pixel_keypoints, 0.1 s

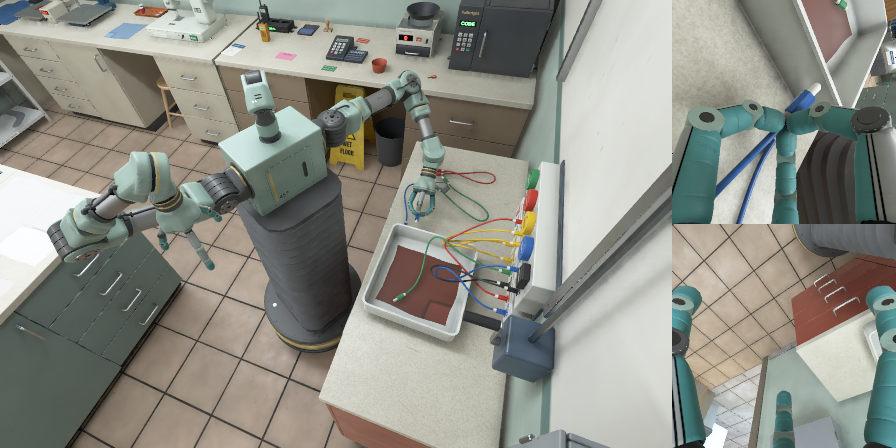R -341 44 873, 8 60 79, 99 -11 -2, 142, tips 0 -82 147, 71 41 147, -71 41 147. L 311 -32 1351, -25 97 3, -28 -4 -96, 4, tips 0 12 131, 9 -3 133, -7 -2 133. Base. Camera 1132, -8 -60 -79

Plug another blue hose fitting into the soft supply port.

R340479500330531500394520500 L588440502580484499580484491t500499500i493501496m507501495 B500500500
